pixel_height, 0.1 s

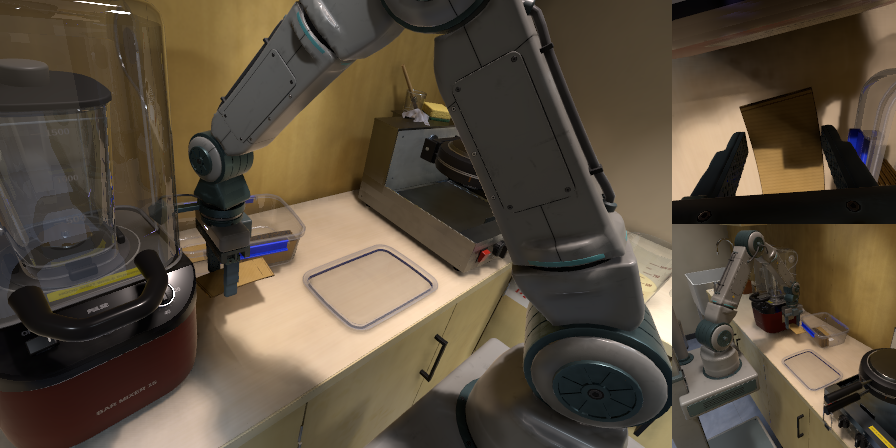R -131 427 495, 0 100 0, -60 0 80, 61. Camera 504, 8 51 86, 99 -16 0

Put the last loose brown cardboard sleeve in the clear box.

R217248117500504500497
